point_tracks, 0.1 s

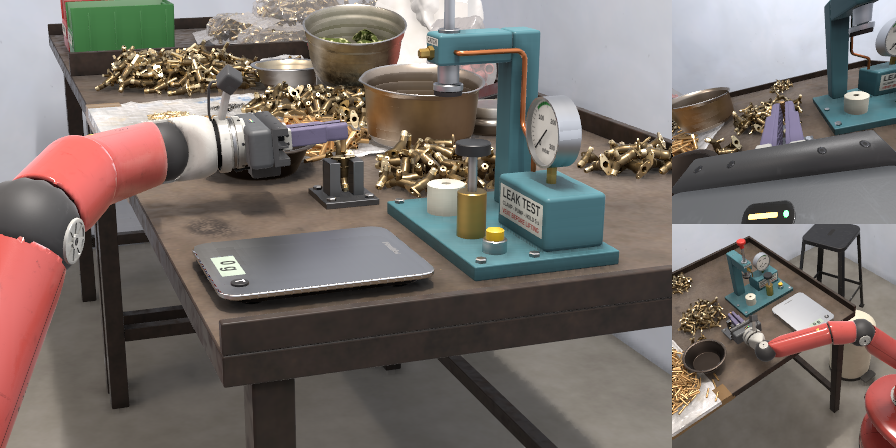R 1 -116 1401, 96 -13 24, 27 27 -92, 6. Camera 1145, -1 -96 -29
0: (241.4, 141.6, 1.372)
1: (332.9, 128.4, 1.413)
2: (338.4, 132.5, 1.389)

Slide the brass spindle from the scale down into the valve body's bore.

0: (241.4, 143.5, 1.372)
1: (333.5, 130.8, 1.410)
2: (337.8, 134.0, 1.391)
